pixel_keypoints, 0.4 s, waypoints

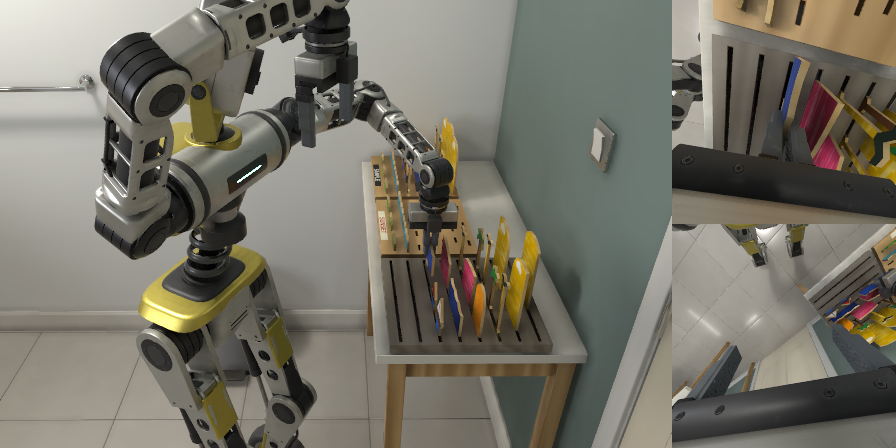R -13 -157 935, 1 84 54, 48 -48 74, 110. L 228 62 1442, 1 84 54, 100 -1 -1, 6. Base. Camera 927, -1 -84 -54

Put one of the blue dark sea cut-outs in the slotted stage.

R490238500 L594429581594490577587490577 B500500500
